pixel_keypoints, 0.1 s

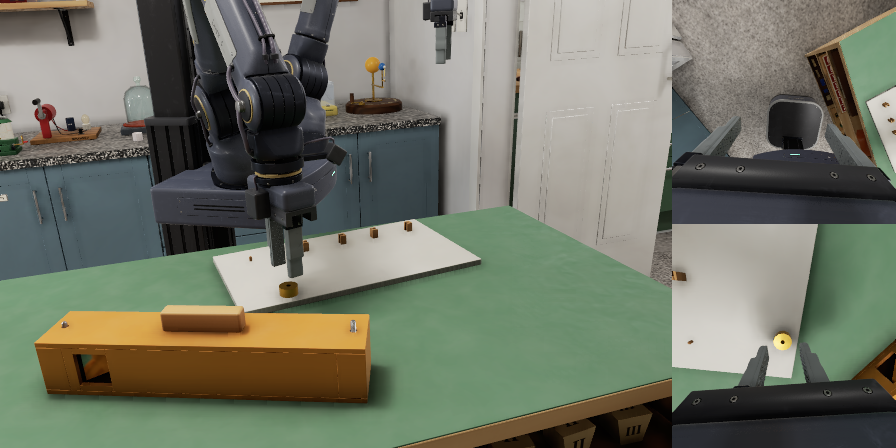R -70 54 802, 5 94 34, 55 26 -80, 40. L 238 -372 1256, 5 94 34, -27 34 -90, 110. Base. Camera 379, -5 -94 -34

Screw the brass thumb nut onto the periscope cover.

R443439502439551501460571503 L607162500603252500609246500 B500500500
